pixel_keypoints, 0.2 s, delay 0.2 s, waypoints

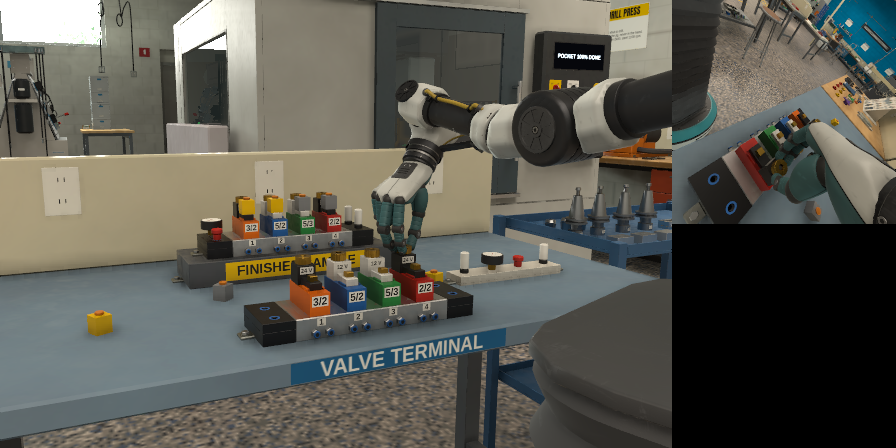R 115 33 1024, 0 99 17, -69 12 -71, 18, tips 15 30 124, 24 63 125, 6 63 125, -10 40 63, -21 39 56. Base. Camera 323, 0 -99 -17

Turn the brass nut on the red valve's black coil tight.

R569421498573527492562530505t501511497i499494498m501494499r500500496l500500497 B500500500
